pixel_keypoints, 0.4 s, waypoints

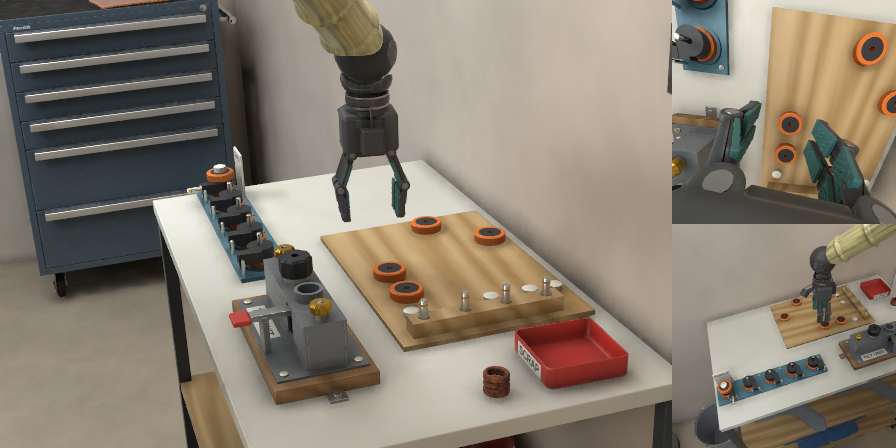R 53 -29 1576, 5 92 38, 99 -9 9, 68. Camera 686, -6 -92 -38

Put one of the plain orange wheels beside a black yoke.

R543366491518477503575485479
